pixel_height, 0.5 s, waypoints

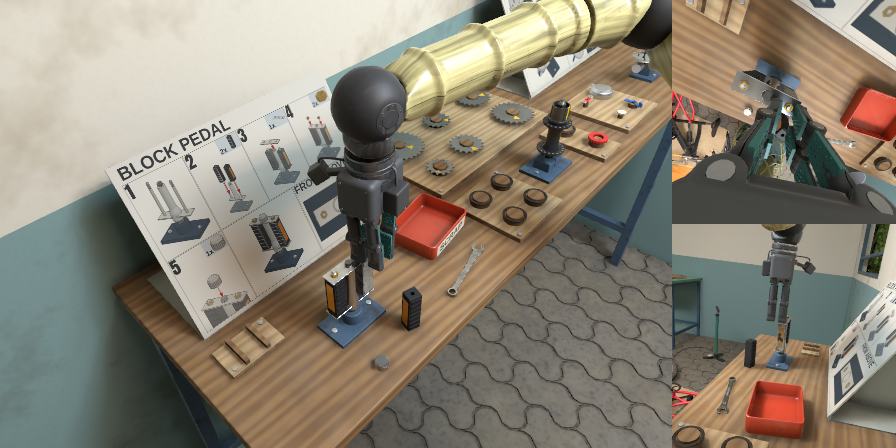R 22 516 525, 1 100 0, 58 0 81, 16. Camera 667, -4 66 75, 100 6 0

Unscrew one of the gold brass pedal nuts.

R370251148500520500500
